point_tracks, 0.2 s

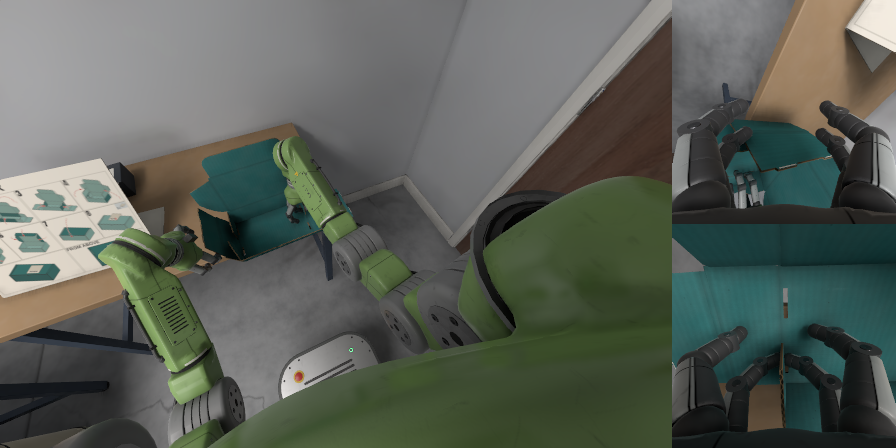R -108 -37 821, 2 56 83, -90 36 -22, 67, tips 17 -49 147, 18 34 145, -18 5 143, -18 -8 144. L -376 69 652, -16 6 99, -73 -68 -7, 79, tips 19 47 147, 18 -48 147, -18 -47 146, -18 48 147. Base. Camera 690, 0 -53 -85
0: (298.5, 188.4, 0.721)
1: (315.2, 207.8, 0.830)
2: (291.8, 216.6, 0.811)
3: (0.017, -0.049, 0.147)
4: (0.018, 0.034, 0.145)
5: (-0.018, 0.005, 0.143)
6: (-0.018, -0.008, 0.144)
10: (175.6, 250.4, 0.534)
11: (183.8, 235.9, 0.648)
12: (211.5, 260.4, 0.655)
13: (0.019, 0.047, 0.147)
14: (0.018, -0.048, 0.147)
15: (-0.018, -0.047, 0.146)
16: (-0.018, 0.048, 0.147)
base: (0.000, 0.000, 0.000)

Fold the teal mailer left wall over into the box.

0: (300.6, 192.9, 0.739)
1: (316.9, 211.7, 0.848)
2: (293.7, 220.5, 0.828)
3: (0.017, -0.050, 0.147)
4: (0.018, 0.034, 0.147)
5: (-0.018, -0.005, 0.138)
6: (-0.018, 0.005, 0.139)
10: (185.6, 249.1, 0.534)
11: (194.9, 233.0, 0.650)
12: (219.9, 259.9, 0.655)
14: (0.018, -0.048, 0.146)
15: (-0.018, -0.048, 0.147)
